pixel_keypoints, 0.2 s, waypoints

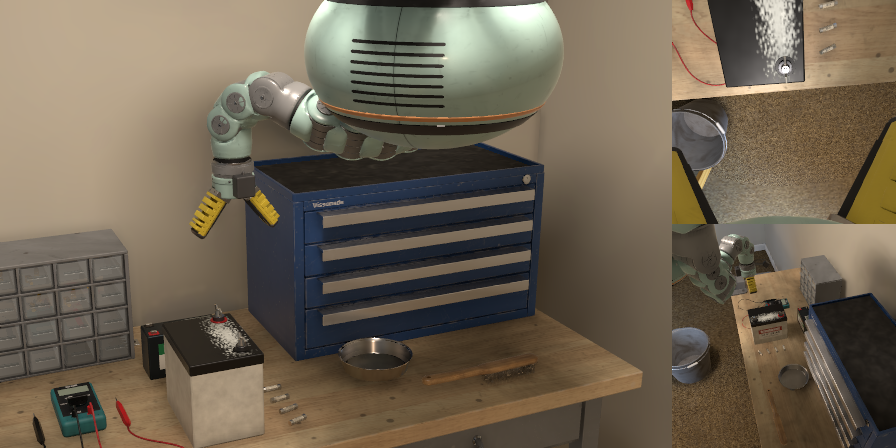R -168 10 1564, 1 95 30, 88 -15 45, 87. Camera 1754, 0 -95 -30

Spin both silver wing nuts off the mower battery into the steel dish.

R396409500369520501428506501
